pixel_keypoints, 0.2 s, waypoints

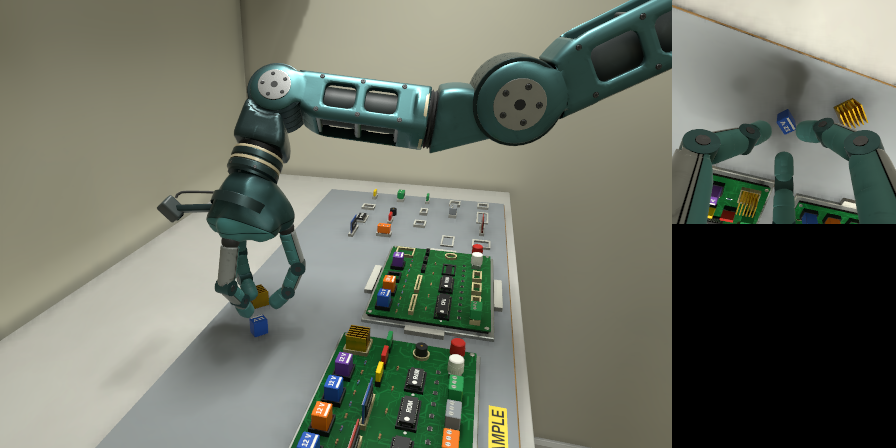R -97 91 625, 1 92 39, 46 -35 82, 27, tips 0 -22 152, 19 11 152, -19 11 153. Base. Camera 388, 0 -92 -38

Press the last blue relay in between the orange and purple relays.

R416508519411653516434623520t500498500i502501500m498500500 B500500500
